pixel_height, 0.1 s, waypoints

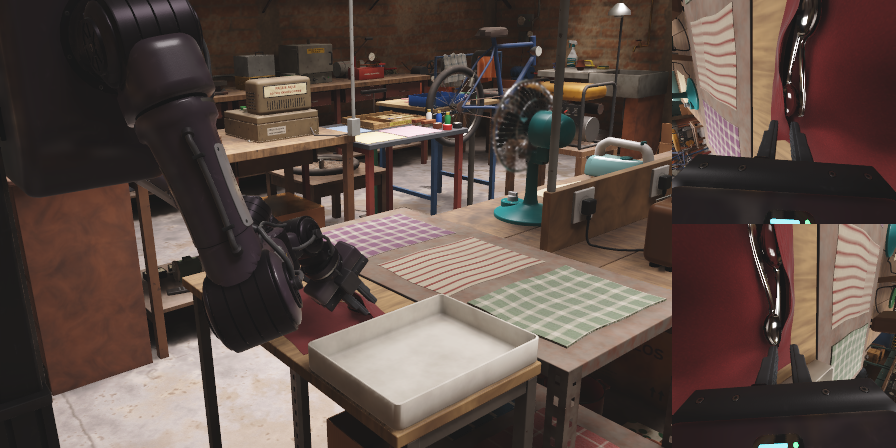R 37 491 1057, 54 75 39, 60 -66 44, 16. L -56 491 1187, 54 74 39, -60 67 -44, 16. Base. Camera 526, -1 30 95, 100 3 0

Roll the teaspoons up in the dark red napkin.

R364302037500500501500 L315276035499500501500 B500500500
